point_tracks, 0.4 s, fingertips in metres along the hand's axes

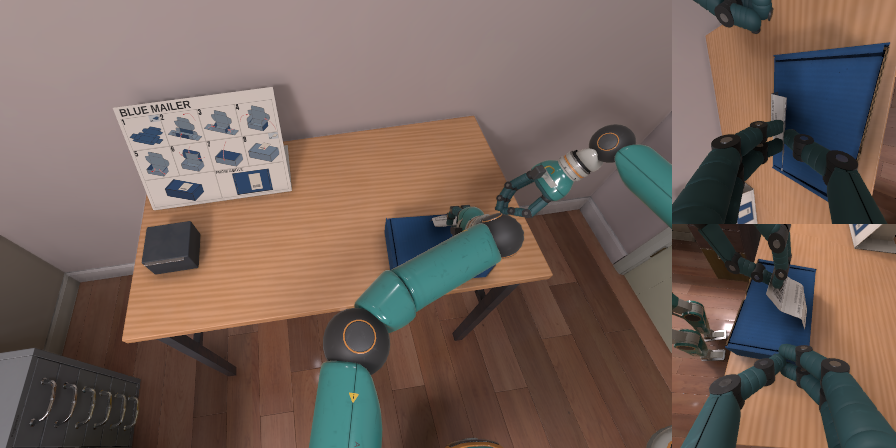R 397 -39 845, -58 50 65, -26 -86 43, 0, tips 0 -6 144, 12 3 146, -12 3 146. L 276 4 830, 2 -7 100, 6 100 7, 0, tips 0 7 145, 12 -7 146, -12 -7 146. Base. Camera 880, -5 -52 -85
0: (553.3, 177.0, 0.768)
1: (505.7, 210.2, 0.841)
2: (501.8, 203.0, 0.849)
3 thumb: (0.000, -0.006, 0.144)
4 index: (0.012, 0.003, 0.146)
5 middle: (-0.012, 0.003, 0.146)
10: (473.6, 229.0, 0.710)
11: (454.7, 228.9, 0.831)
12: (454.4, 220.3, 0.829)
13 thumb: (0.000, 0.007, 0.145)
14 index: (0.012, -0.007, 0.146)
15 middle: (-0.012, -0.007, 0.146)
base: (0.000, 0.000, 0.000)

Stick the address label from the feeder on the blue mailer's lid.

0: (553.3, 177.0, 0.767)
1: (505.7, 210.1, 0.841)
2: (501.8, 203.0, 0.849)
4 index: (0.012, 0.002, 0.145)
5 middle: (-0.012, 0.002, 0.145)
10: (472.5, 245.6, 0.724)
11: (454.1, 243.4, 0.844)
12: (453.8, 234.9, 0.843)
13 thumb: (0.000, -0.002, 0.141)
14 index: (0.012, 0.000, 0.143)
15 middle: (-0.012, 0.000, 0.143)
